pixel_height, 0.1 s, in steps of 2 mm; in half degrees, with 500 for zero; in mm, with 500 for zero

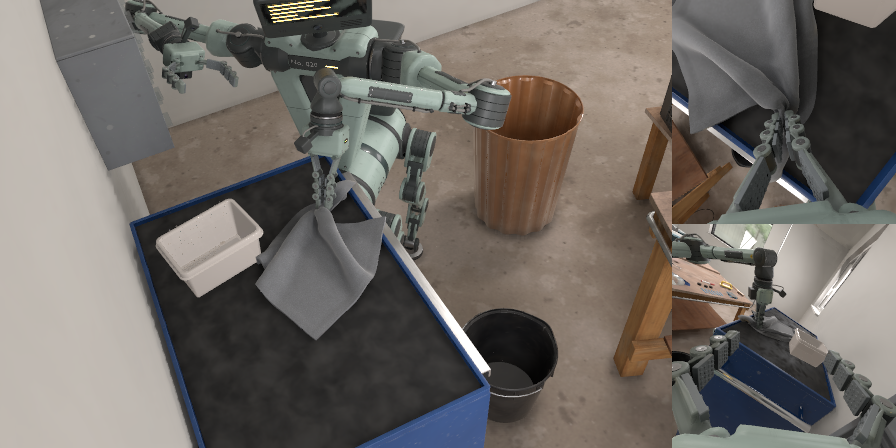R -365 823 1231, 56 7 -83, -77 -33 -55, 116. L -126 960 984, -13 93 -35, -94 -1 33, 4. Camera 1947, -8 72 69, 99 11 0

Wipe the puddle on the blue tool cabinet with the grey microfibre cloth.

R209085562500500500500 L315205490502500498496
